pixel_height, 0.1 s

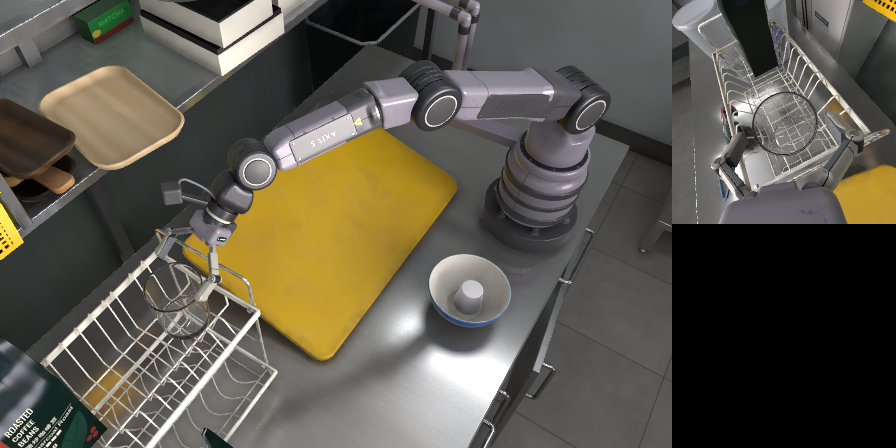R -231 703 459, -57 64 -52, -67 0 74, 92. Camera 1034, 0 78 62, 100 0 0

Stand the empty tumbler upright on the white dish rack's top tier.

R188256357
